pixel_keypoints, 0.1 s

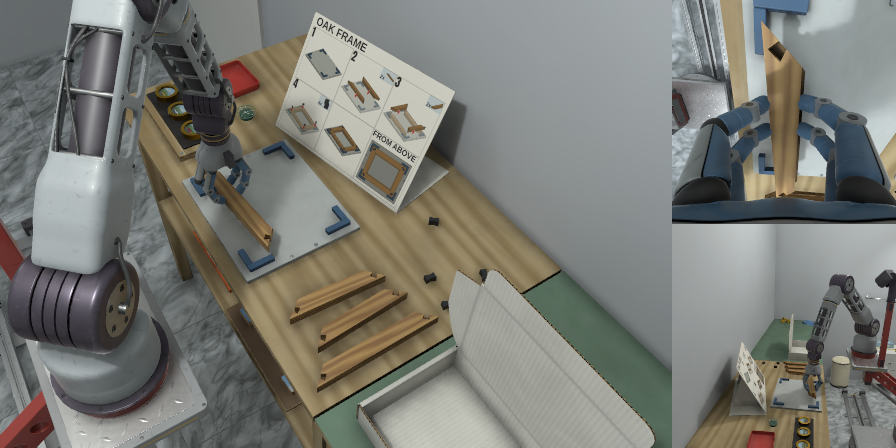R -241 -77 1358, 0 65 76, 78 -47 41, 28, tips 18 -22 146, 18 22 146, -18 22 146, -18 -22 146. Base. Camera 1884, 1 -64 -76

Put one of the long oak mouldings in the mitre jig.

R377388512378452514392443509t500518493i500474489m500474489r500526490 B500500500
